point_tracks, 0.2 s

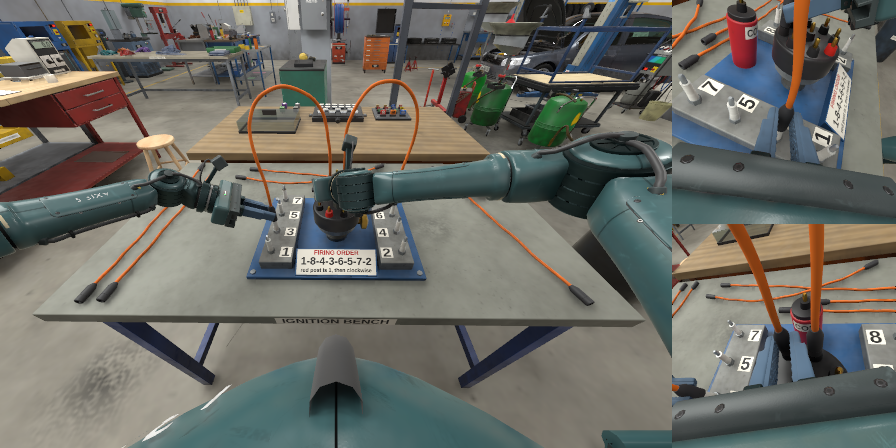R -13 -99 565, -22 -21 95, 97 -16 19, 15. L -166 -27 557, 84 22 50, 25 66 -71, 15. Base. Head 0 43. Camera 465, 0 -73 -68
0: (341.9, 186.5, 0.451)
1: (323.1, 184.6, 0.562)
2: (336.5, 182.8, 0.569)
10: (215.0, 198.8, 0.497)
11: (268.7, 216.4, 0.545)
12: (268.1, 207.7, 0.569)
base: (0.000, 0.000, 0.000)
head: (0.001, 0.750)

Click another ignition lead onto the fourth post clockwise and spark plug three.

0: (341.9, 185.0, 0.451)
1: (326.0, 183.9, 0.564)
2: (333.7, 182.9, 0.568)
10: (215.3, 198.4, 0.497)
11: (268.7, 214.4, 0.550)
12: (268.4, 209.5, 0.564)
head: (-0.001, 0.750)
